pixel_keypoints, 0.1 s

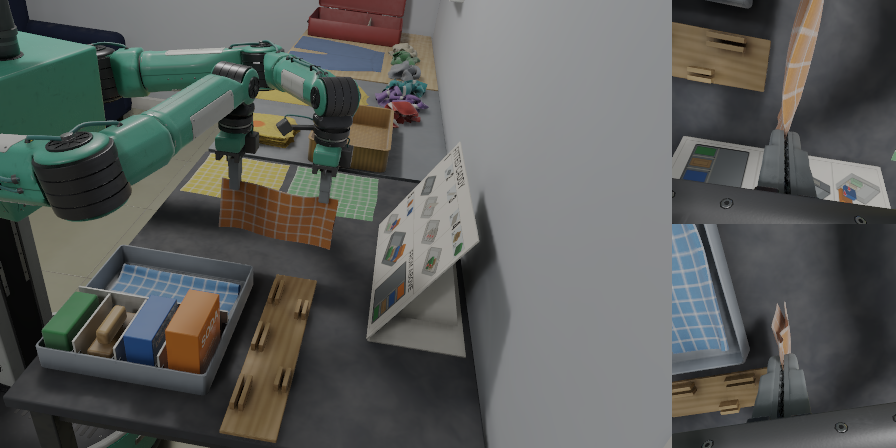R -208 -86 1080, -10 84 54, 12 -52 84, 2. L -23 -58 1067, -11 84 53, 13 -52 85, 2. Base. Camera 1523, 11 -84 -53

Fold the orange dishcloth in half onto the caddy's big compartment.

R384361480384445483387440479 L479381479475458483474468478 B500500500
